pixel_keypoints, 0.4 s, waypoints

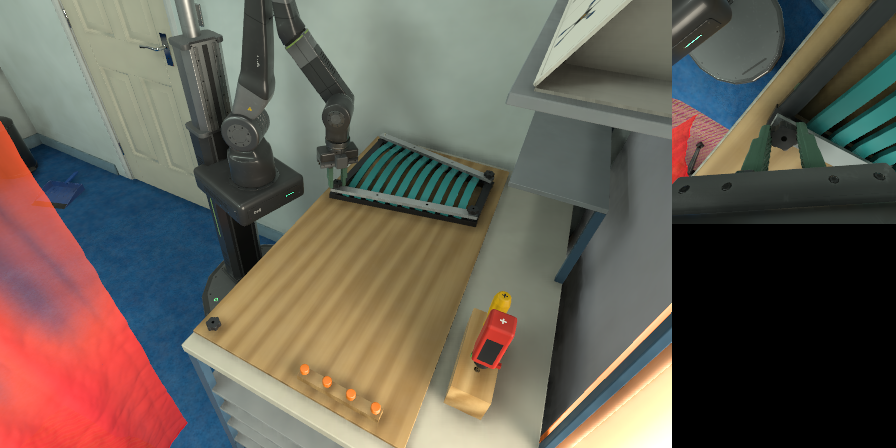R 3 -126 1160, -1 74 67, 95 -19 23, 28. Base. Camera 745, 1 -74 -67

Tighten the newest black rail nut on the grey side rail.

R501385499497437504503437494 B500500500
